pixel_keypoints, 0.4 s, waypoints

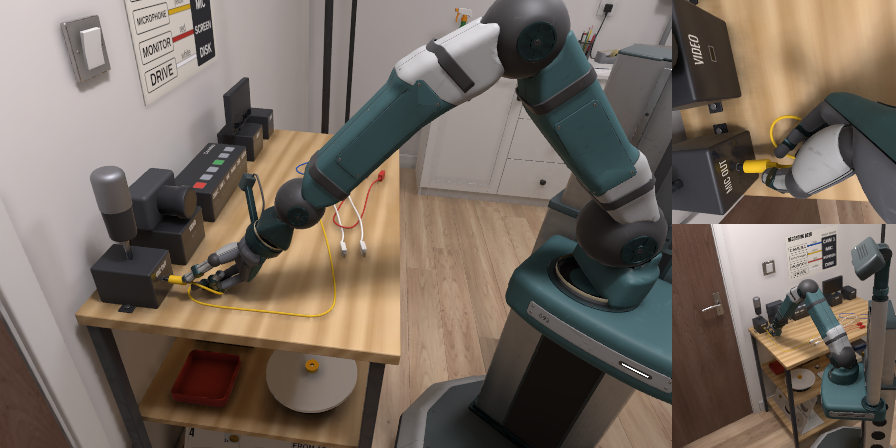R -235 95 718, -92 38 -11, 12 52 85, 7, tips 15 32 124, 16 63 125, 6 44 75. Base. Camera 525, 5 -83 -55

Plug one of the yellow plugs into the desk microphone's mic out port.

R426542500357579504361587496t500505500i500496500m500500499 B500500500
